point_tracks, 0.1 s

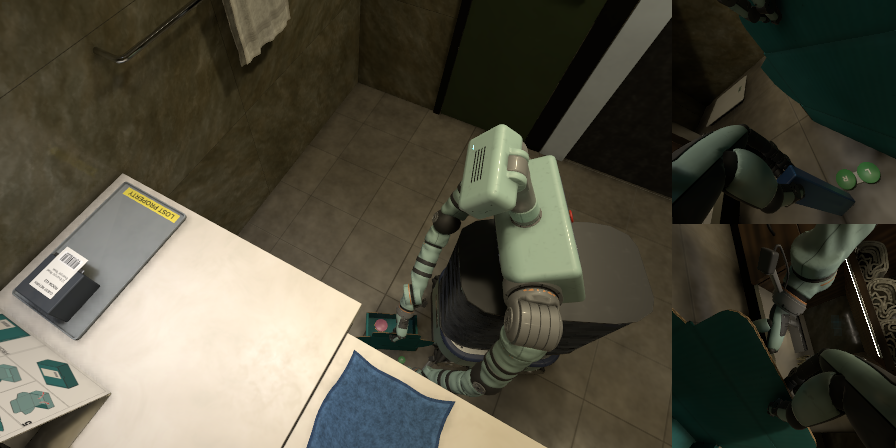R 220 421 1485, -32 49 81, -9 84 -54, 0, tips 12 35 104, 17 44 105, 2 45 105. L 256 579 1525, 11 43 90, 95 22 -22, 10, tips 13 -27 104, 17 -49 105, 3 -50 105. Base. Camera 1757, -2 -49 -87
0: (407.7, 324.8, 1.387)
1: (392.8, 330.8, 1.490)
2: (392.7, 336.0, 1.479)
3: (0.012, 0.035, 0.104)
4: (0.017, 0.044, 0.105)
5: (0.002, 0.045, 0.105)
10: (401.7, 367.8, 1.417)
11: (404.0, 371.9, 1.521)
12: (396.5, 369.6, 1.528)
13: (0.013, -0.027, 0.104)
14: (0.017, -0.049, 0.105)
15: (0.003, -0.050, 0.105)
base: (0.000, 0.000, 0.000)

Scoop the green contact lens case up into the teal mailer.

3: (0.016, 0.061, 0.090)
4: (0.016, 0.025, 0.095)
5: (0.004, 0.037, 0.100)
10: (400.1, 367.9, 1.416)
11: (401.3, 371.6, 1.522)
12: (396.3, 370.1, 1.526)
13: (0.014, -0.045, 0.098)
14: (0.017, -0.037, 0.101)
15: (0.003, -0.044, 0.103)
